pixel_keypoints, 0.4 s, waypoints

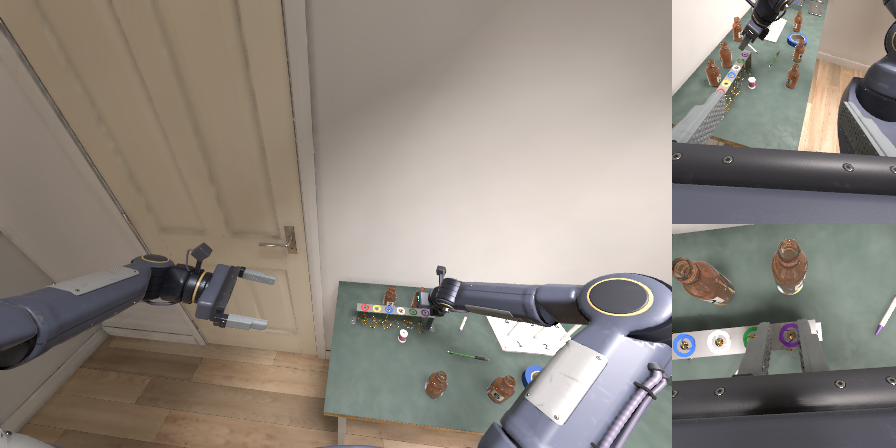R 321 285 794, 6 44 90, 99 7 -10, 24. L -155 168 494, 91 29 28, 10 51 -85, 110. Base. Camera 1608, 0 -82 -57

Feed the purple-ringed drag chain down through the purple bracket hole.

R608614397580619414606623408 L371594499424651499434580499 B500500500
